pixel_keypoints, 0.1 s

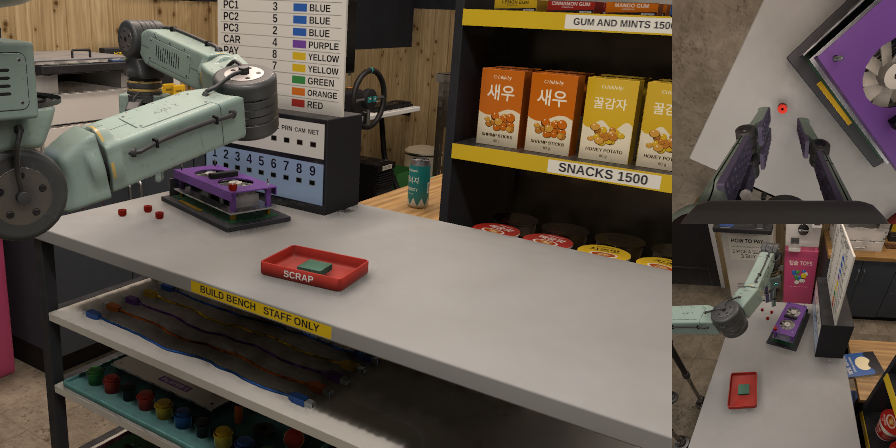R -360 -101 1412, -4 96 28, 100 5 -3, 31. Base. Camera 400, 4 -96 -29

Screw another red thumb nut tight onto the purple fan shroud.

R310349507299442502326442511
